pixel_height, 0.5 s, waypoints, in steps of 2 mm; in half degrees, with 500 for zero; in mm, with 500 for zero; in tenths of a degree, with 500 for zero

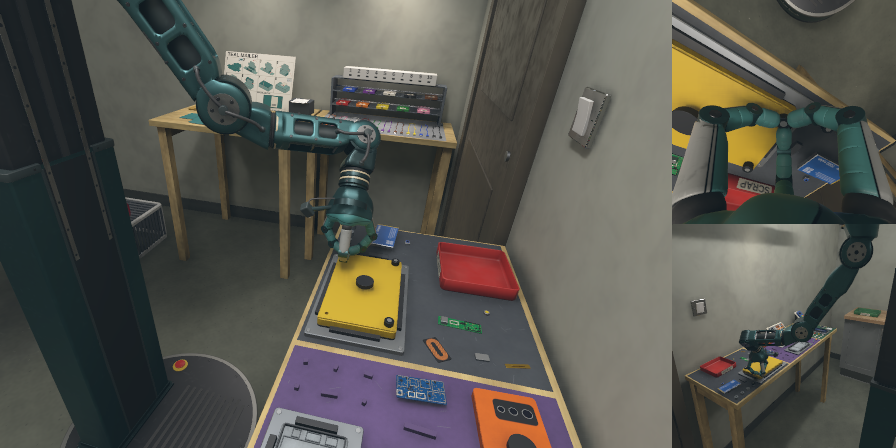R 47 434 659, -2 100 1, 16 0 99, 11, tips 0 -14 135, 12 7 136, -11 7 136. Base. Camera 1305, 3 48 88, 100 -6 0

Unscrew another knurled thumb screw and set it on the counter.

R344255435501370498489t500508494i487495490m512495491 B500500500
